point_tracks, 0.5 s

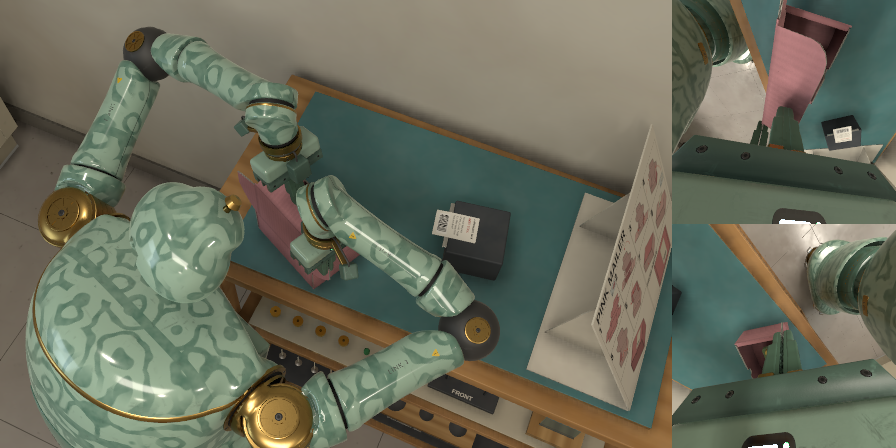R -19 74 1322, -1 49 87, -76 56 -32, 2. L -66 -47 1315, 16 63 76, 76 -56 32, 0. Base. Camera 1358, 1 -49 -87
0: (323.8, 232.1, 1.217)
1: (328.9, 261.4, 1.325)
2: (319.3, 268.6, 1.318)
10: (282.6, 147.3, 1.224)
11: (301.4, 193.0, 1.318)
12: (292.5, 199.3, 1.312)
base: (0.000, 0.000, 0.000)

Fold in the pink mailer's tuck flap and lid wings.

0: (323.7, 232.4, 1.218)
1: (328.5, 261.9, 1.326)
2: (319.6, 268.7, 1.319)
10: (285.4, 153.6, 1.247)
11: (303.6, 198.0, 1.341)
12: (294.9, 204.3, 1.335)
